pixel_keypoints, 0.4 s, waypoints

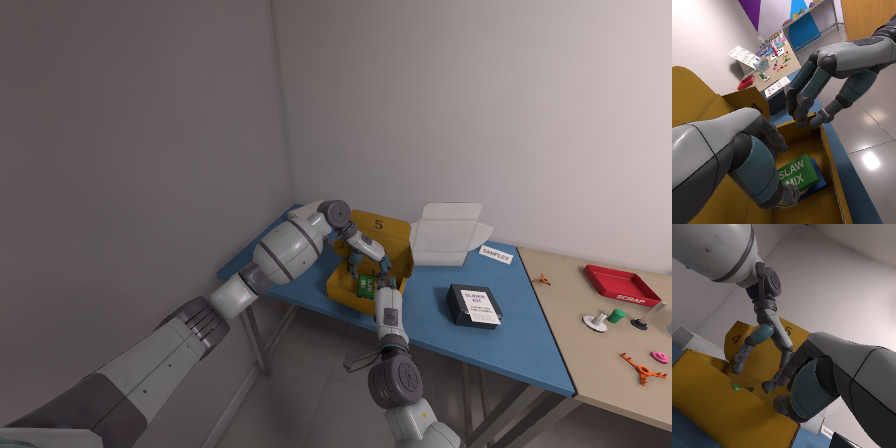R 143 213 700, 15 4 99, 10 -99 2, 17, tips 21 39 153, 30 76 155, 6 76 154. L 106 174 783, 1 84 54, -99 -7 12, 58, tips 21 -19 153, 30 -97 155, 6 -96 155. Base. Head 15 33. Camera 1547, 0 -84 -54

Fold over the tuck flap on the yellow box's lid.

R549624502546616501547593502t500495501i500500500m500500500 L517520442511565445529560458t500491500i500510500m500509500 B500500500
